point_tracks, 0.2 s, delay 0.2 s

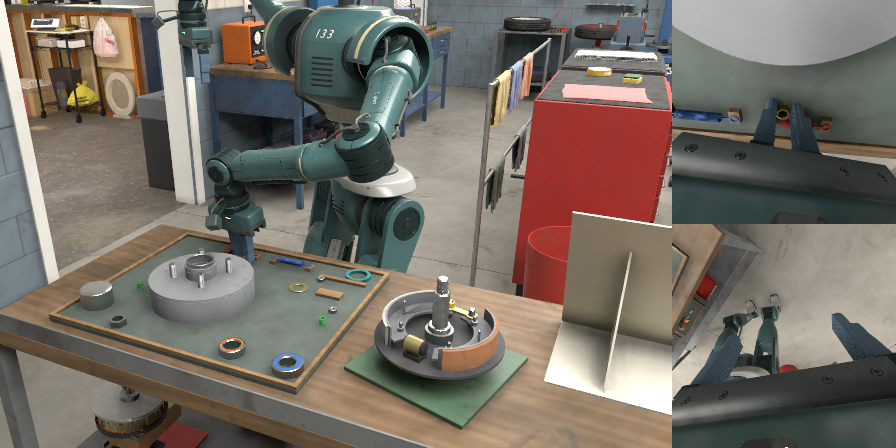R -357 -382 1573, 0 92 39, -51 -33 79, 110. L -193 67 1292, 9 85 52, -85 -21 49, 17. Base. Camera 1444, 0 -92 -39
0: (191.9, 25.6, 1.526)
1: (204.8, 78.1, 1.521)
2: (188.1, 71.1, 1.624)
10: (233.4, 205.5, 1.230)
11: (236.8, 252.7, 1.301)
12: (250.4, 256.8, 1.282)
base: (0.000, 0.000, 0.000)

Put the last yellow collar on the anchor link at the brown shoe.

0: (191.6, 25.6, 1.526)
1: (204.6, 78.1, 1.521)
2: (187.9, 71.1, 1.624)
10: (235.7, 203.2, 1.223)
11: (242.5, 251.8, 1.290)
12: (249.7, 254.1, 1.279)
